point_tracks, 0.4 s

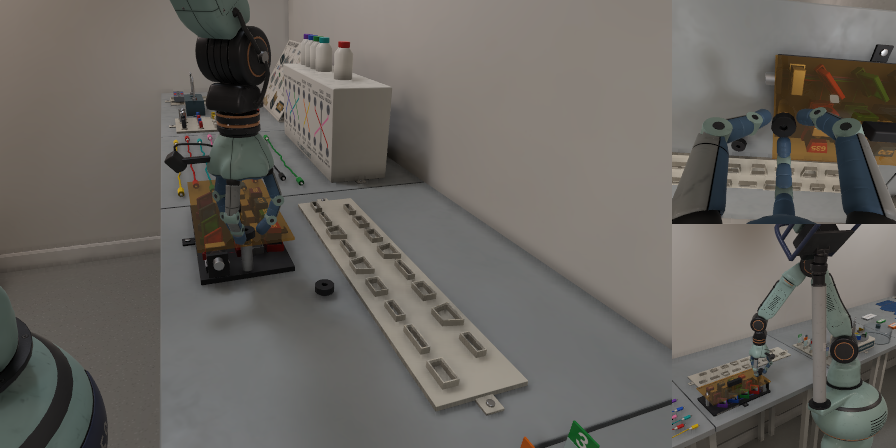R -141 6 692, -3 90 43, 11 -42 90, 34, tips 0 -25 147, 22 13 147, -21 12 147. Base. Camera 393, 3 -90 -43
0: (239.4, 151.4, 0.641)
1: (238.8, 234.4, 0.668)
2: (249.1, 219.4, 0.717)
3: (0.000, -0.025, 0.147)
4: (0.022, 0.013, 0.147)
5: (-0.021, 0.012, 0.147)
base: (0.000, 0.000, 0.000)

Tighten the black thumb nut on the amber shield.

0: (239.2, 151.5, 0.641)
1: (255.6, 232.1, 0.677)
2: (233.6, 221.5, 0.708)
5: (-0.021, 0.012, 0.146)
